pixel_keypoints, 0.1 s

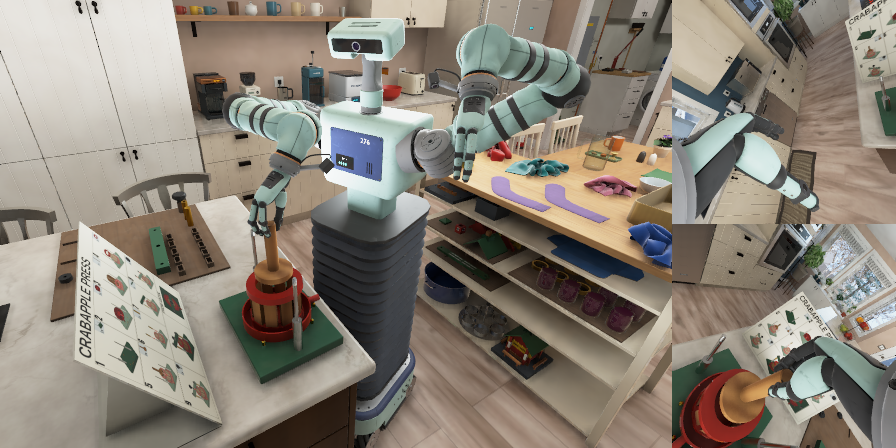R -129 8 740, 0 87 49, -68 36 -64, 17, tips 11 28 106, 19 56 107, 3 60 107. L 217 -105 640, -1 87 49, 24 -48 84, 81, tips 13 10 103, 18 -89 104, 3 -90 105. Base. Camera 644, 1 -87 -49

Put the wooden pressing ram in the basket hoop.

R431430509440508502432514515t501520494i499491498m501489496 L634304501620397500623425500 B500500500
